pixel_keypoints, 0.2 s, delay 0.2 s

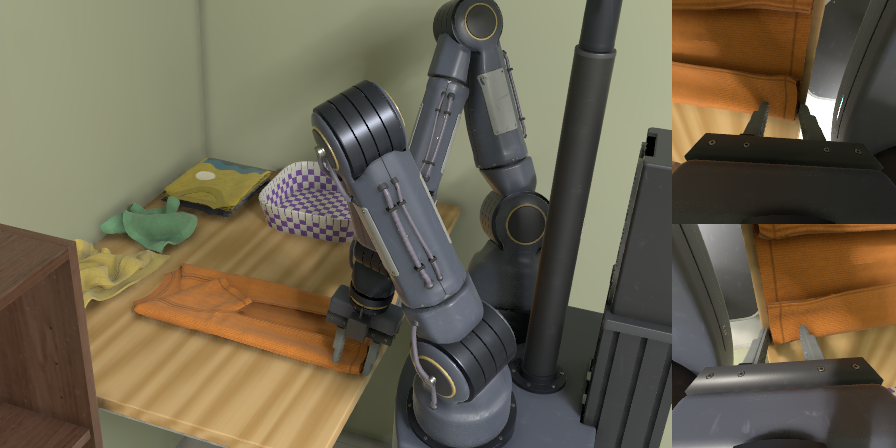R 81 156 1503, -19 83 52, -91 -34 21, 44. L 28 223 1376, -19 83 52, 91 34 -21, 44. Base. Camera 866, 3 -88 -48

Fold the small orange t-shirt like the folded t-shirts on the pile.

R560548501558637501530621500 L530617501530711501500692500 B500500500
